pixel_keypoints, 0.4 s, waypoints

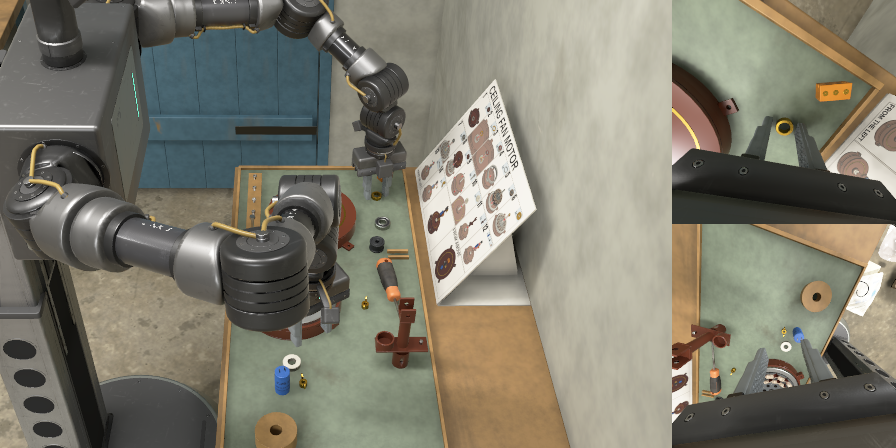R -40 175 1395, -4 72 69, -84 35 -41, 46. L 91 -73 1927, -3 73 68, 95 -18 24, 33. Base. Camera 1294, 4 -73 -69

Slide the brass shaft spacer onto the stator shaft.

R476584500 L543388500548448499529453500 B500500500
